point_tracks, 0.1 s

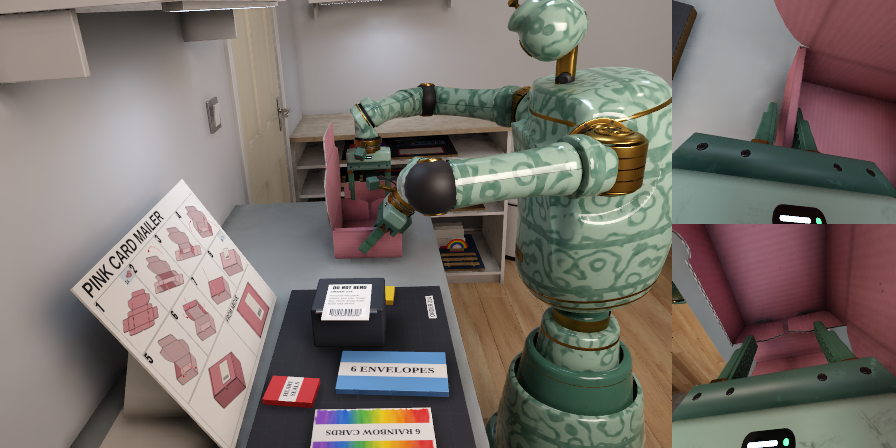R 91 -79 1429, 7 92 38, -100 4 8, 80. L 67 47 1236, -59 72 36, 9 -39 92, 21. Base. Camera 546, -7 -92 -37
0: (367.3, 148.8, 1.383)
1: (388.2, 192.2, 1.425)
2: (350.4, 193.8, 1.433)
10: (397.5, 205.3, 1.192)
11: (364.6, 239.9, 1.255)
12: (363.8, 247.5, 1.217)
base: (0.000, 0.000, 0.000)

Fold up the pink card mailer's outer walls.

0: (367.1, 151.7, 1.386)
1: (388.3, 194.7, 1.429)
2: (350.4, 196.5, 1.436)
10: (396.7, 210.7, 1.195)
11: (364.1, 245.4, 1.257)
12: (363.4, 252.9, 1.220)
